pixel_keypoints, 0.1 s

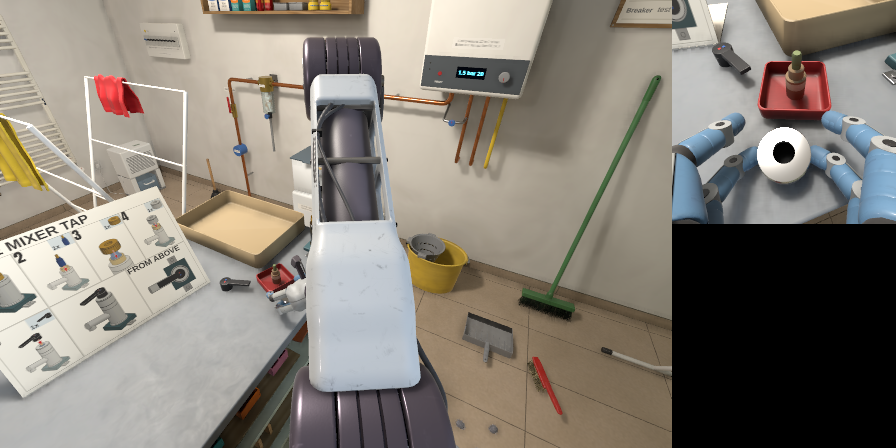R -129 184 813, -55 20 81, 72 -37 58, 71, tips 19 -43 146, 18 43 147, -18 30 145, -18 -30 146. Camera 643, 0 -82 -57

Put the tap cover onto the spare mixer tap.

R472587486435604484465577491t500500500i500500500m500483496r500517496
